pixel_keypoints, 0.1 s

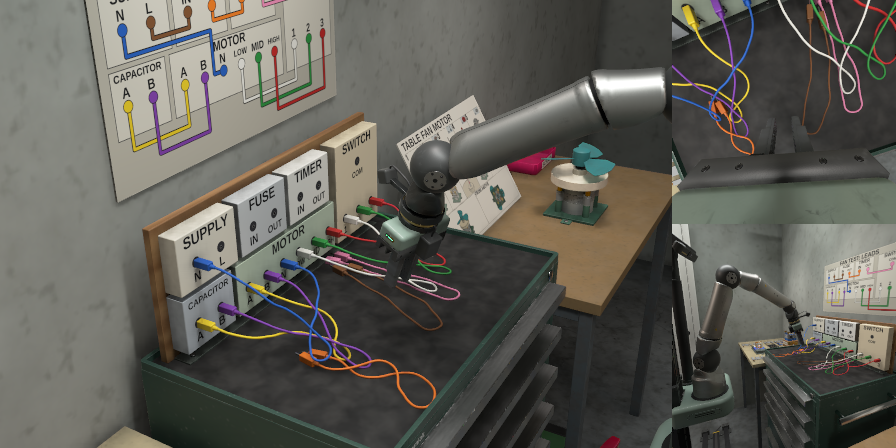R 101 84 1351, -20 75 63, 74 -30 60, 22. Camera 1732, -3 -90 -43

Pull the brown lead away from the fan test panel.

R603500513577590512594578511
